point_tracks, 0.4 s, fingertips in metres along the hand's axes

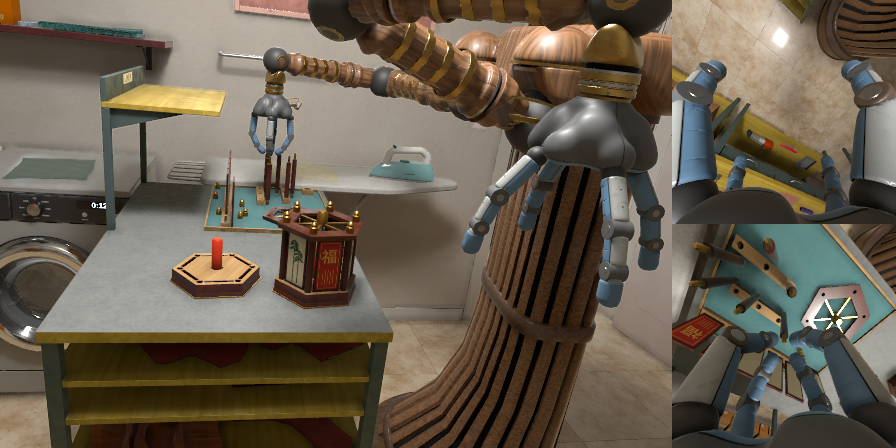R -217 -247 1681, -11 94 32, 3 33 -94, 29, tips 0 -24 179, 24 0 179, 0 25 179, -24 0 179. L 274 31 616, -11 94 33, -2 -33 94, 195, tips 0 110 179, 110 0 179, 0 -110 179, -110 0 179. Base. Camera 544, 10 -94 -33
0: (271.9, 111.8, 1.642)
1: (270.2, 147.0, 1.704)
2: (268.8, 149.8, 1.657)
3 thumb: (0.000, -0.024, 0.179)
4 index: (0.024, 0.000, 0.179)
5 middle: (0.000, 0.025, 0.179)
6 ring: (-0.024, 0.000, 0.179)
10: (587.6, 151.0, 0.576)
11: (527.0, 219.4, 0.717)
12: (607.6, 288.8, 0.514)
13 thumb: (0.000, 0.110, 0.179)
14 index: (0.110, 0.000, 0.179)
15 middle: (0.000, -0.110, 0.179)
16 ring: (-0.110, 0.000, 0.179)
base: (0.000, 0.000, 0.000)

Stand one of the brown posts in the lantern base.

0: (270.8, 125.4, 1.655)
1: (269.0, 160.2, 1.712)
2: (267.9, 162.7, 1.676)
3 thumb: (0.000, -0.023, 0.179)
5 middle: (0.000, 0.023, 0.179)
10: (587.4, 151.1, 0.576)
11: (526.9, 219.4, 0.717)
12: (607.4, 288.9, 0.514)
